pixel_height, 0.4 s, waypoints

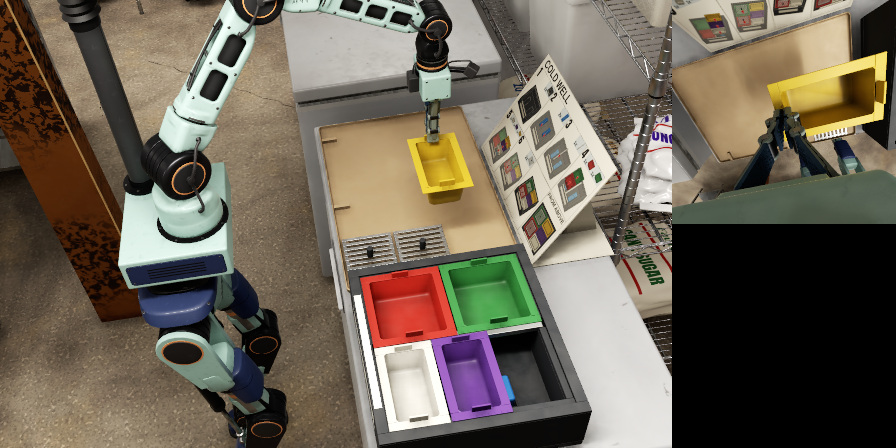R 117 1078 1310, 0 100 1, 13 1 -99, 3. Base. Camera 1316, -6 72 70, 100 9 0

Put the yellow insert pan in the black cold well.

R458180238499500500497 B500500500
